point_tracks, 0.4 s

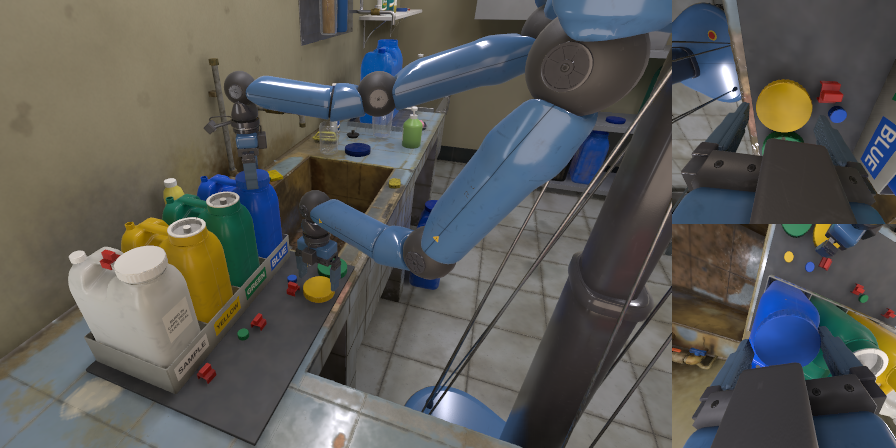R -221 -127 986, 1 85 53, 17 52 -83, 94. L -47 146 1006, 1 85 53, -85 -27 46, 94. Base. Camera 1039, -1 -85 -53
0: (245.6, 130.5, 0.922)
1: (252.0, 166.3, 1.033)
2: (251.2, 184.3, 0.938)
10: (316.0, 240.5, 0.942)
11: (300.7, 270.1, 1.032)
12: (335.6, 284.4, 0.980)
base: (0.000, 0.000, 0.000)

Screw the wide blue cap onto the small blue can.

0: (245.6, 130.4, 0.920)
1: (252.0, 166.3, 1.032)
2: (251.4, 184.3, 0.937)
10: (316.1, 240.7, 0.941)
11: (300.8, 270.3, 1.031)
12: (335.7, 284.6, 0.979)
